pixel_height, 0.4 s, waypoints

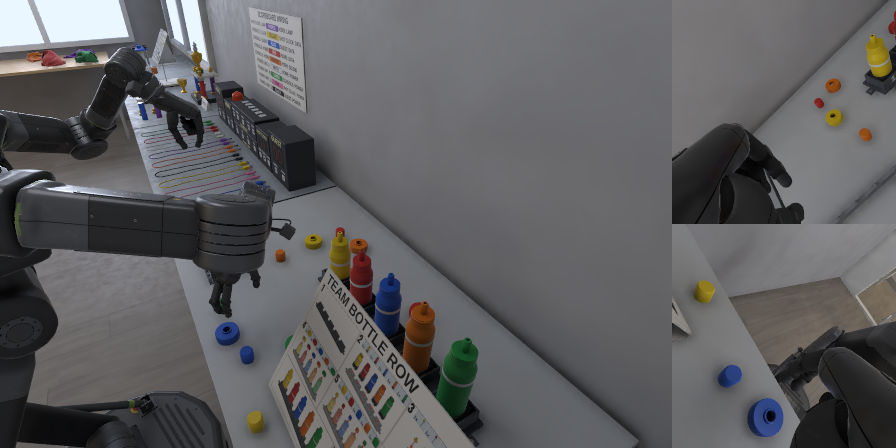R -221 609 623, 0 100 8, -56 7 -83, 80, tips 15 -1 124, 23 94 125, 6 94 125, -10 41 66, -21 39 59. L -391 382 965, 0 100 0, -95 0 -32, 8, tips 15 -30 125, 15 -63 126, 6 -43 75, -10 -40 66, -22 -39 59. Base. Camera 732, -1 56 83, 100 1 0

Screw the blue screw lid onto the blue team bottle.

R221313078491515501499t500500500i500500500m500501500r500500499l501500500 L190142351501500500500t500500500i502501500m500500499r500500500l500500500 B500500500
